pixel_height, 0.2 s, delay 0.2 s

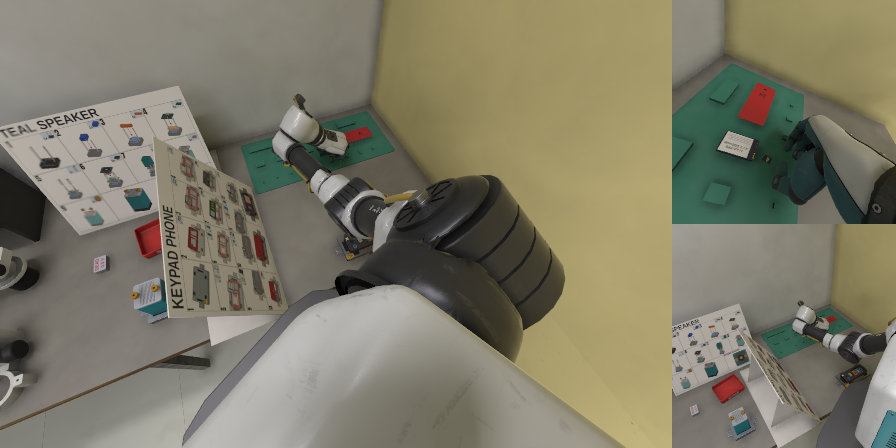R -12 657 646, -6 98 20, 97 1 23, 7, tips 17 31 107, 18 63 108, 6 44 74, -10 40 66, -22 39 59. Base. Head -50 60. Camera 684, 0 87 50, 100 0 0

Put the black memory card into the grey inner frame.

R329154006501501500499t500500500i500500500m500500500r500500499l500500500 B500500500 E500500
